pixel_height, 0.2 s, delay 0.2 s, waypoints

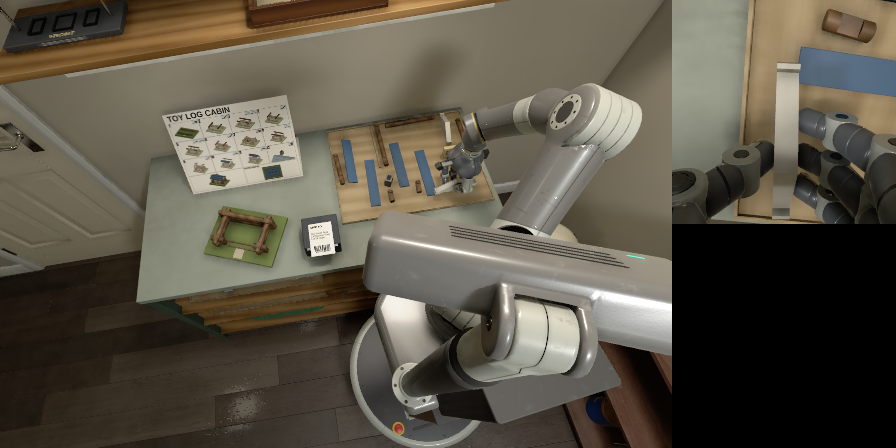R 330 1054 669, -1 100 1, -23 -1 97, 12, tips 0 -18 175, 30 17 178, 0 17 178, -30 18 178. Base. Camera 1137, -7 89 45, 100 7 0

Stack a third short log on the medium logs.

R463182067501501500488t500515494i500492498m500492498r500492497 B500500500
